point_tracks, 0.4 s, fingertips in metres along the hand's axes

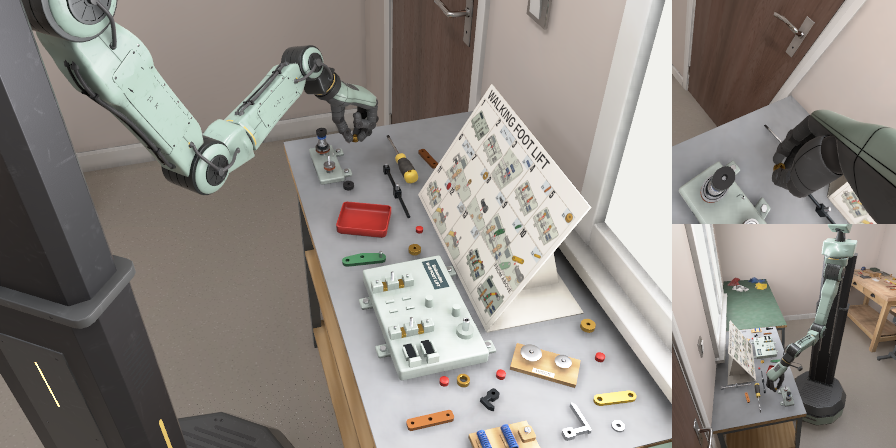R 43 -214 1604, 7 76 65, 87 -36 33, 6, tips 20 43 148, 31 68 150, 8 68 150, -14 49 73. Base. Camera 965, -5 -76 -65
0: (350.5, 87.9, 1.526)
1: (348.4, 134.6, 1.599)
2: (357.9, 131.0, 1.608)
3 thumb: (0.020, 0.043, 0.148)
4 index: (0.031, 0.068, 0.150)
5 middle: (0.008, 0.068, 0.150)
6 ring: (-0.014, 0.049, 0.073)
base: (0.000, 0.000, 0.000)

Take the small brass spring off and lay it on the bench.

0: (354.3, 105.6, 1.562)
1: (353.4, 149.8, 1.637)
2: (360.5, 147.1, 1.644)
3 thumb: (0.020, 0.048, 0.147)
4 index: (0.030, 0.066, 0.149)
5 middle: (0.008, 0.066, 0.148)
6 ring: (-0.014, 0.050, 0.071)
